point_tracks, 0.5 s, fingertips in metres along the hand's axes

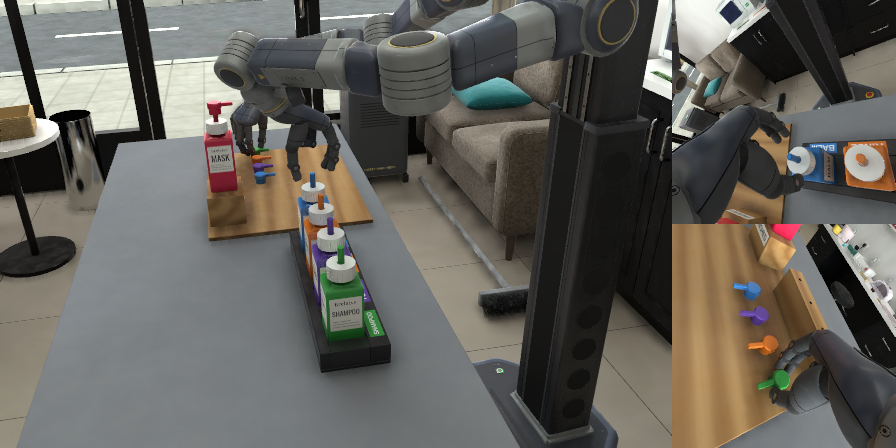R -209 -194 1664, 3 89 46, -53 41 -74, 24, tips 15 27 125, 24 66 125, 6 66 125, -10 41 66, -21 39 59. L -41 -99 1140, 3 88 47, -78 32 -54, 54, tips 17 -12 125, 23 -82 126, 6 -81 125, -10 -41 60, -22 -40 54. Base. Camera 627, -3 -88 -46
0: (250.0, 102.7, 1.609)
1: (259.5, 145.2, 1.681)
2: (248.9, 150.6, 1.648)
3 thumb: (0.015, 0.027, 0.125)
4 index: (0.024, 0.066, 0.125)
5 middle: (0.006, 0.066, 0.125)
6 ring: (-0.010, 0.041, 0.066)
7 little: (-0.021, 0.039, 0.059)
10: (307.9, 101.0, 1.084)
11: (294.7, 172.7, 1.120)
12: (328.0, 161.3, 1.160)
13 thumb: (0.017, -0.012, 0.125)
14 index: (0.023, -0.082, 0.126)
15 middle: (0.006, -0.081, 0.125)
16 ring: (-0.010, -0.041, 0.060)
17 little: (-0.022, -0.040, 0.054)
base: (0.000, 0.000, 0.000)

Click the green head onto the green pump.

0: (250.0, 103.1, 1.609)
1: (257.6, 146.6, 1.674)
2: (251.0, 149.9, 1.655)
3 thumb: (0.016, 0.037, 0.121)
4 index: (0.023, 0.061, 0.124)
5 middle: (0.006, 0.061, 0.124)
6 ring: (-0.010, 0.040, 0.061)
7 little: (-0.020, 0.039, 0.055)
10: (313.2, 87.0, 1.048)
11: (301.8, 162.4, 1.080)
12: (330.7, 149.0, 1.129)
13 thumb: (0.015, -0.012, 0.125)
14 index: (0.024, -0.082, 0.126)
15 middle: (0.005, -0.081, 0.125)
16 ring: (-0.010, -0.040, 0.065)
17 little: (-0.022, -0.040, 0.058)
